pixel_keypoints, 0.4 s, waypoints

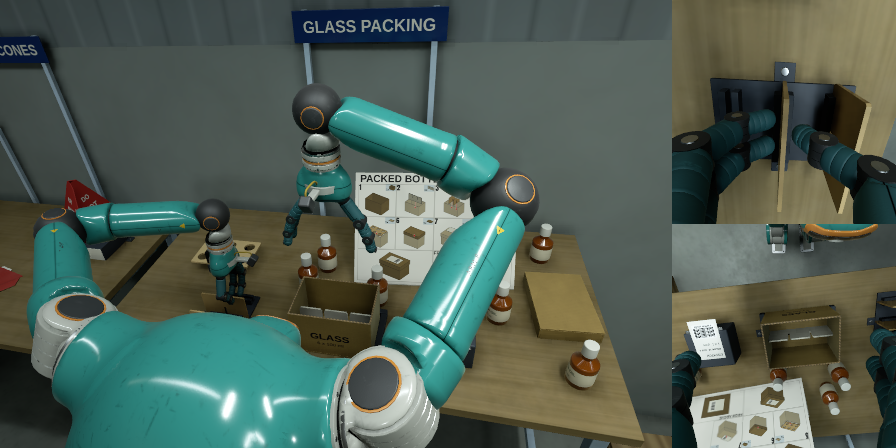R -12 27 768, 6 82 57, -96 -12 27, 126, tips 0 -75 146, 12 74 147, -12 74 147. L -253 175 1083, 6 83 56, -22 55 -80, 12, tips 0 15 144, 12 -15 146, -12 -15 146. Base. Camera 1681, -6 -82 -57

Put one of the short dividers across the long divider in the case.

R487431499 L387553504395614508400604502t500497501i500504501m500504501
